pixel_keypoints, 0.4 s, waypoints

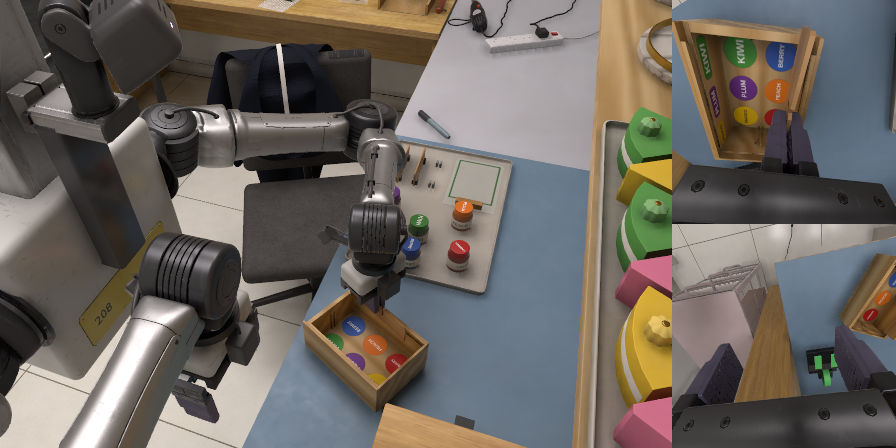R -131 170 645, 3 71 71, 34 -67 66, 94. L 62 128 939, 3 70 71, 79 -45 41, 2. Camera 877, -3 -70 -71

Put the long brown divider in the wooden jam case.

R367624501 L529569469531634471524643472
